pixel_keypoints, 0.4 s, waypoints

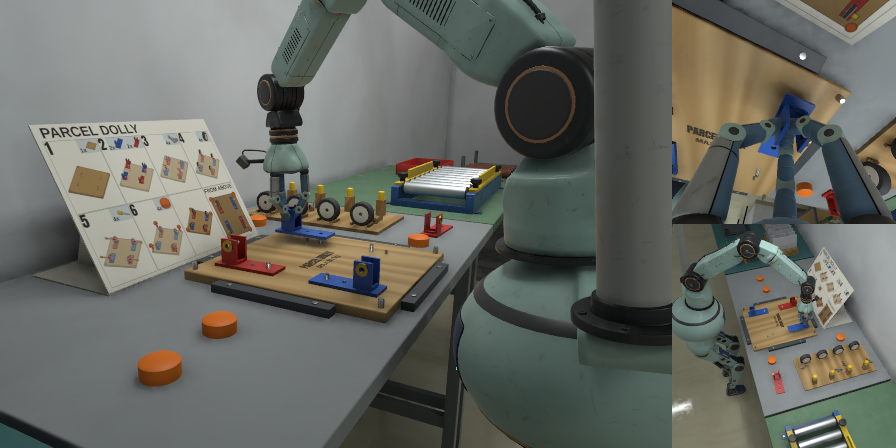R -100 -22 1066, 5 97 22, 53 -21 82, 0, tips 0 -10 144, 6 4 144, -3 4 145. Base. Camera 1114, 2 -97 -24

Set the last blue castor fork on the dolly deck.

R449413505443502486462492523t500533474i462478457m536476453 B500500500
